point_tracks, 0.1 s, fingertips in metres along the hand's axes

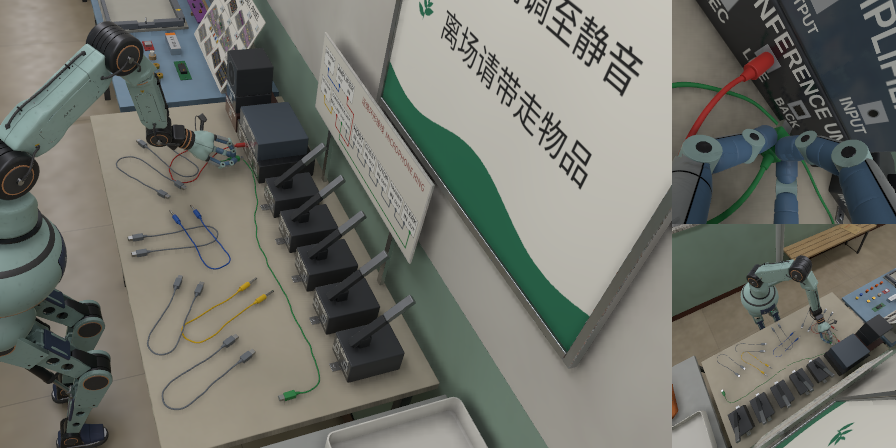R -318 -211 2076, 75 23 63, 58 25 -78, 4, tips 0 -15 146, 1 1 139, -11 9 146. Base. Camera 1358, 13 -72 -69
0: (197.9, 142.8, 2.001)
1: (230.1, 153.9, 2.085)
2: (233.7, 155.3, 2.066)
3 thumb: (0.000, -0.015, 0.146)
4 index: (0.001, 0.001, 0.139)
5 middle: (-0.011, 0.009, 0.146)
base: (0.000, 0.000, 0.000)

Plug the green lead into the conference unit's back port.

0: (198.1, 142.7, 2.000)
1: (230.6, 153.8, 2.083)
2: (233.5, 154.9, 2.068)
3 thumb: (0.000, -0.006, 0.142)
4 index: (0.005, 0.003, 0.142)
5 middle: (-0.008, -0.002, 0.142)
